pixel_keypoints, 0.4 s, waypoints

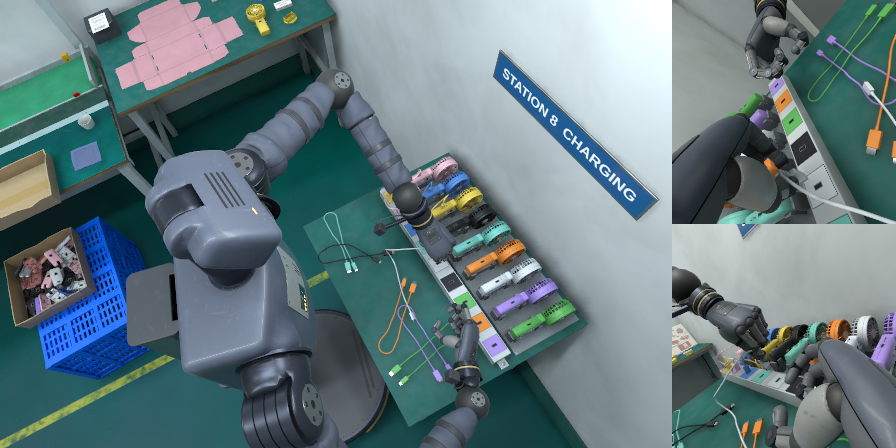R 270 230 1099, -49 -44 75, 66 -75 -1, 14, tips 17 26 106, 17 68 108, 6 44 74, -10 40 66, -21 39 59. L 276 88 1174, 33 35 88, -47 -75 47, 0, tips 15 -36 124, 16 -54 126, 6 -45 63, -10 -42 56, -22 -42 51. Base. Camera 1224, -14 -45 -88

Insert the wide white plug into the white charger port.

R638678500600638500607627500t500500500i500500500m500500499r500500499l500500500 L597525511600540511604549511t502487495i502515494m500500500r500500500l500500500
